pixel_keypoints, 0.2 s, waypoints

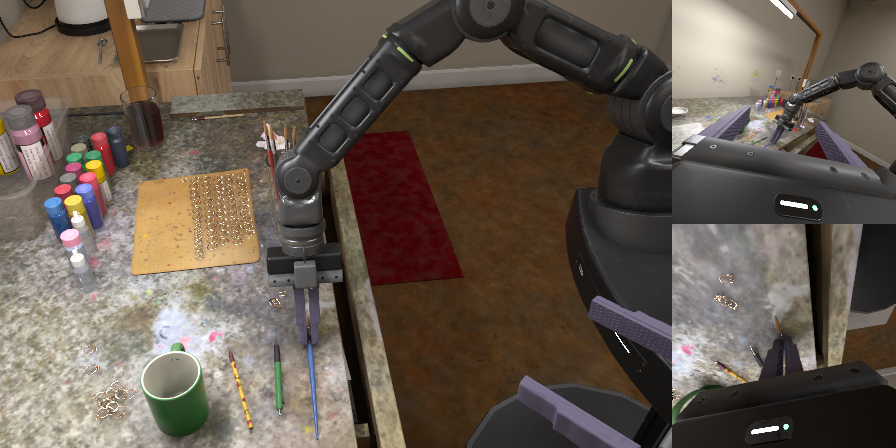R -43 174 978, 4 94 33, 100 -7 7, 6. L 208 113 549, -70 -40 59, 71 -50 50, 110. Camera 783, -1 -76 -65

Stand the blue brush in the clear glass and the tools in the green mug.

R468554497466661497478659497 L866809500767626500692758500
